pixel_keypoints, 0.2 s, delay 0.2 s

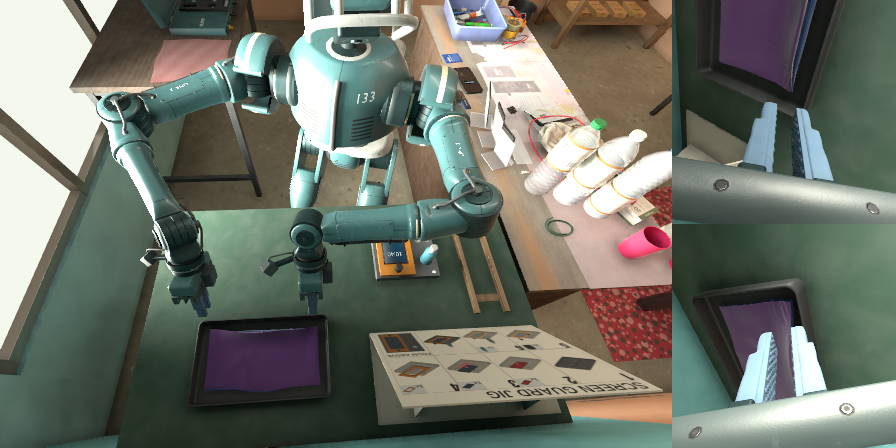R -298 188 684, 0 83 55, -6 -55 83, 14. L -52 184 693, 0 84 54, -6 -54 84, 14. Base. Camera 798, 4 -49 -87

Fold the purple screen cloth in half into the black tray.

R348548467363615486368596483 L474543469475592484476610487
